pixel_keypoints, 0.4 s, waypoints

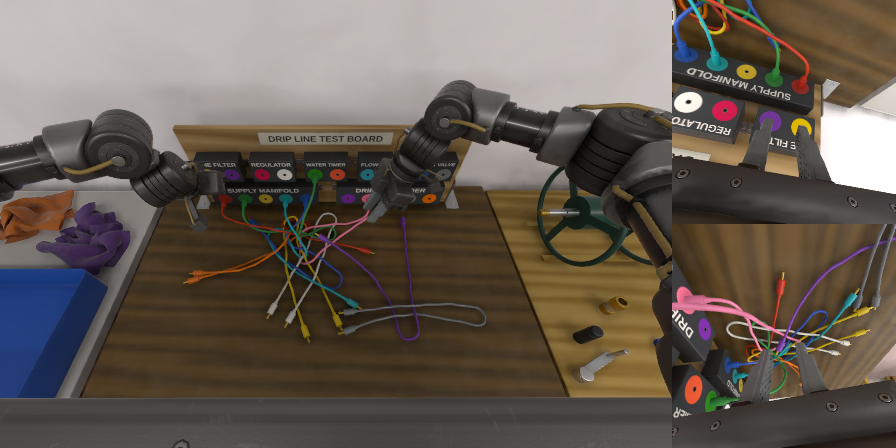R 84 -30 693, -41 59 69, 17 80 -58, 28. L -295 -89 688, -4 -7 100, -100 5 -4, 28. Base. Head 0 54. Camera 723, 0 -58 -81

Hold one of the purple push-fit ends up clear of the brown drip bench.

R549454484515475494512498494 L353439500 B500500500
